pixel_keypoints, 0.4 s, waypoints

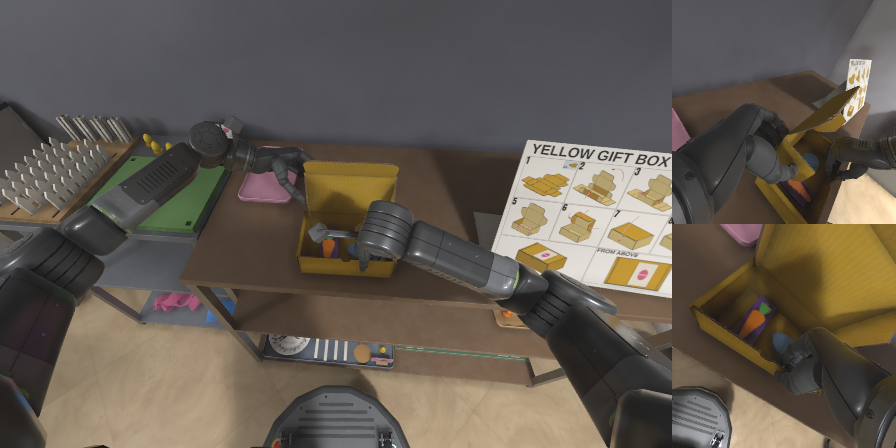R 60 88 605, 0 76 65, 3 -65 76, 0, tips 16 38 124, 22 51 125, 4 51 125, -12 50 121, -27 49 110. L -52 -81 597, 67 72 18, -56 65 -51, 40, tips 12 -12 124, 21 -73 126, 4 -61 125, -12 -63 122, -28 -90 109. Base. Head 0 49. Camera 1396, 0 -64 -77

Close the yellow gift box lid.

R529500508526565506526555506t504526489i499492497m501497499r501495497l500500500 L435390515475449512483434493t504489499i500506499m500502499r500501500l500500500 B500500500 E499500
